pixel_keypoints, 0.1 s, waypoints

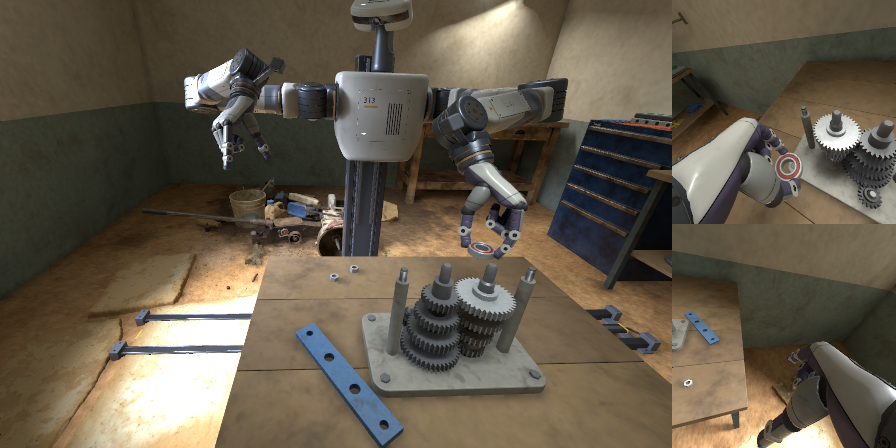R -192 -142 658, 26 93 24, -52 35 -78, 72, tips 15 -12 123, 15 106 124, 7 44 75, -10 40 66, -22 39 60. L 248 37 501, -24 96 17, -79 -29 54, 23, tips 15 -20 124, 16 -70 126, 7 -45 64, -10 -42 57, -22 -42 51. Base. Camera 386, 3 -90 -43

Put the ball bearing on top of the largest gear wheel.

R393318501427397500395408500t500500500i500500500m500500500r500500501l500500500 L686391297649518292671526305t501489498i501511498m500500499r500499499l500500500 B500500500
